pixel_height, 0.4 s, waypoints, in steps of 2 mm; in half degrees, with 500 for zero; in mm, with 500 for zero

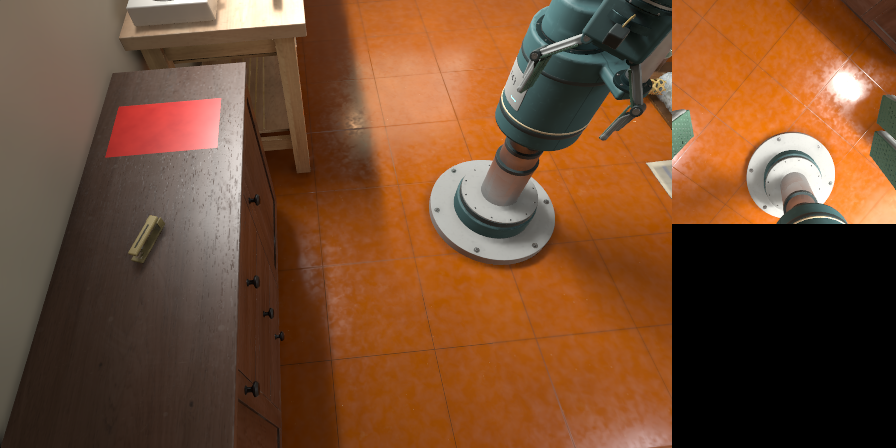R 433 576 612, -26 96 -14, -70 -8 71, 164. Camera 1617, -2 85 53, 100 2 0

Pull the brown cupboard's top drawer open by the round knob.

R560115516
